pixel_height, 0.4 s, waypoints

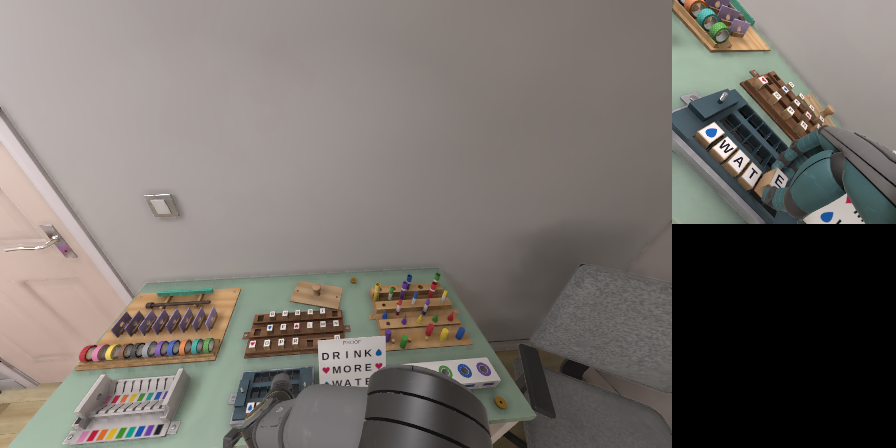R -130 660 235, 0 100 0, -7 0 100, 17, tips 13 24 104, 19 53 106, 3 54 106. Base. Camera 723, 0 53 85, 100 0 0

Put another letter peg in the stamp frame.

R283399058500496500485t502518494i499488495m500493498 B500500500
